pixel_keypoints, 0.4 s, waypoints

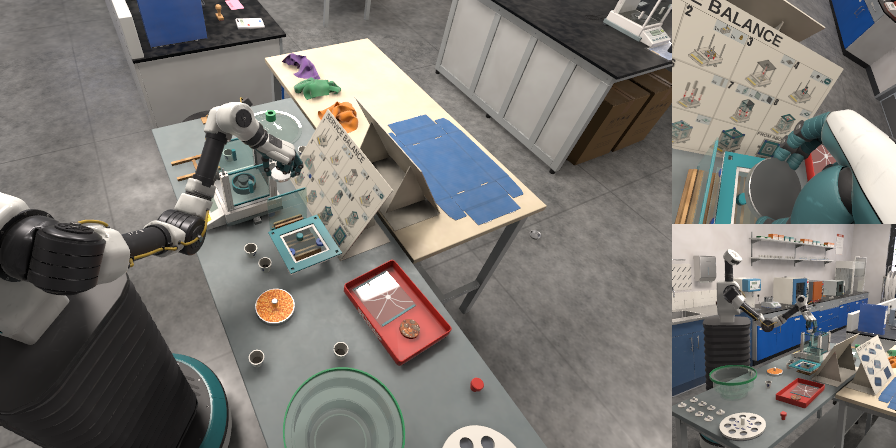R -153 -148 1206, -6 64 77, 99 -4 11, 51, tips 15 11 124, 23 77 125, 7 77 125, -10 43 56, -22 42 51. Base. Camera 1123, 6 -64 -76

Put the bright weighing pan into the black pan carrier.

R444370500435420501455419499t502523497i500488499m500490497r500500500l501500500 B542589526
